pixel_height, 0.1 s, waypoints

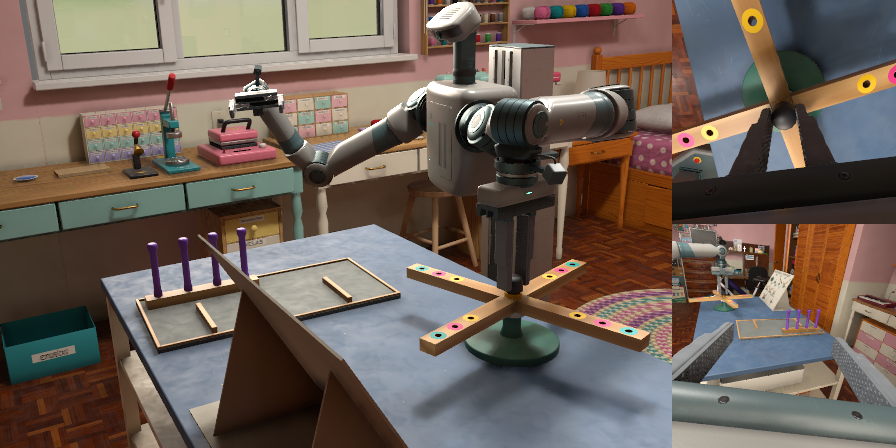R -239 256 1972, 10 10 -99, -99 5 -9, 128. L 273 429 1048, 0 100 0, -84 0 -55, 31. Base. Camera 548, -1 29 96, 100 4 0

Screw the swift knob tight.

R256110292500500500500 L513278120500597500470 B500500500
